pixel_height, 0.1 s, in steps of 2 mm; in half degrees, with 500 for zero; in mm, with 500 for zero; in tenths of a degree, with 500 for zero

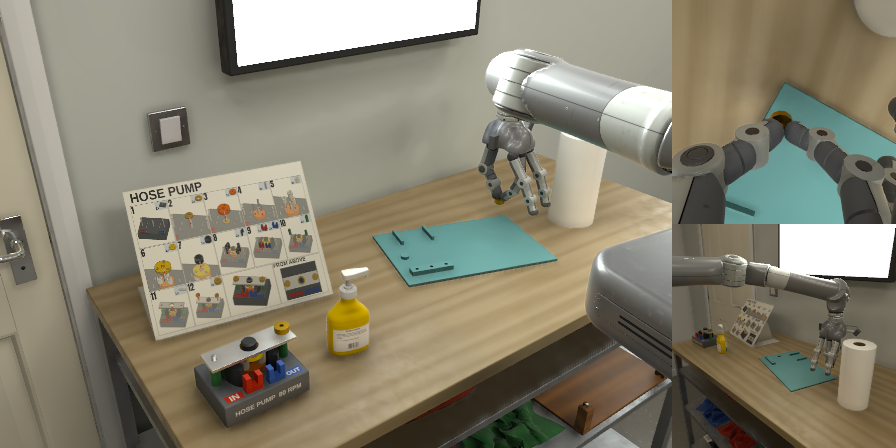R 381 626 1368, 0 100 0, 68 0 -73, 0, tips 0 -12 176, 30 97 175, 0 10 179, -30 102 173. Base. Camera 1535, -1 46 89, 100 1 0

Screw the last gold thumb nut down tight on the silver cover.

R502173476500496500500t500512494i500498501m500482491r500497502 B500500500
